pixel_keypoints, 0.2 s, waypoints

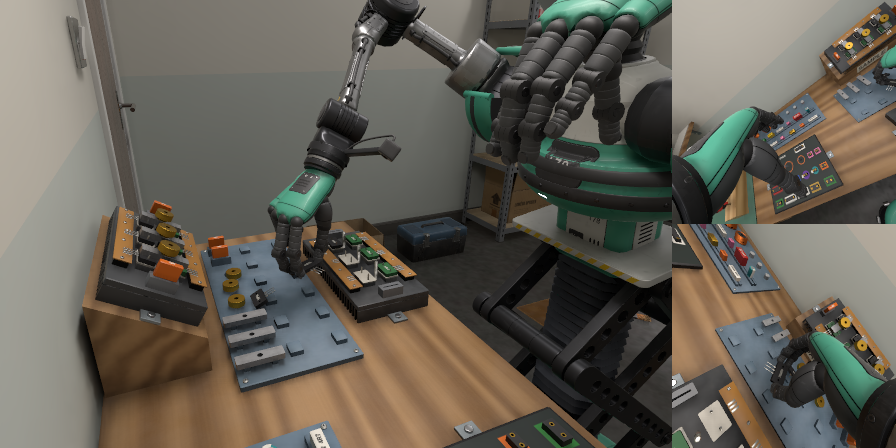R -44 58 664, 0 93 37, -63 29 -72, 32, tips 15 23 124, 23 70 125, 6 69 125, -10 43 56, -22 42 50. L 181 -71 355, 0 93 38, 92 -15 36, 96, tips 15 12 123, 21 -106 124, 4 -106 125, -13 -107 122, -28 -104 102. Base. Camera 387, 0 -93 -38

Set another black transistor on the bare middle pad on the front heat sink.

R474438518486545504466554532t500512497i499495499m500493498r500500500l501499501 L752127502770359501664376502 B500500500
